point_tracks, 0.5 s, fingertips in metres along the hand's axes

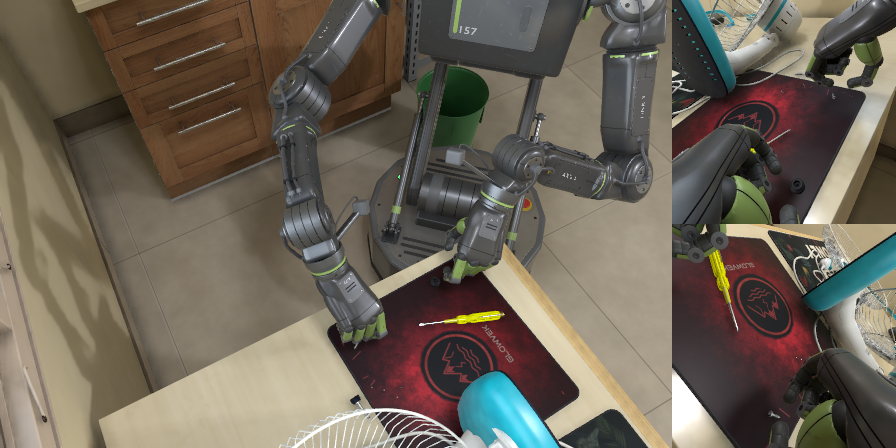R 34 173 1031, -5 63 78, 72 56 -41, 9, tips 18 29 107, 18 64 108, 6 43 74, -10 40 66, -21 39 60. L 194 67 1081, -37 46 81, 14 -84 53, 19, tips 17 -23 106, 17 -71 108, 6 -44 74, -10 -40 66, -21 -39 60. Camera 996, -4 -55 -84
0: (361.5, 286.6, 0.938)
1: (349.0, 320.1, 1.037)
2: (361.7, 331.0, 1.025)
3 thumb: (0.018, 0.029, 0.107)
4 index: (0.018, 0.064, 0.108)
5 middle: (0.006, 0.043, 0.074)
6 ring: (-0.010, 0.040, 0.066)
7 little: (-0.021, 0.039, 0.060)
10: (482.7, 230.4, 0.983)
11: (444.9, 251.1, 1.091)
12: (444.0, 270.3, 1.070)
13 thumb: (0.017, -0.023, 0.106)
14 index: (0.017, -0.071, 0.108)
15 middle: (0.006, -0.044, 0.074)
16 ring: (-0.010, -0.040, 0.066)
17 little: (-0.021, -0.039, 0.060)

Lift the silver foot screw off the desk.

0: (360.3, 290.8, 0.943)
1: (350.2, 321.4, 1.045)
2: (363.0, 332.2, 1.034)
4 index: (0.018, 0.063, 0.108)
6 ring: (-0.010, 0.040, 0.067)
10: (469.1, 242.3, 0.998)
11: (433.0, 260.8, 1.106)
12: (431.1, 279.7, 1.086)
16 ring: (-0.010, -0.040, 0.067)
17 little: (-0.020, -0.039, 0.060)
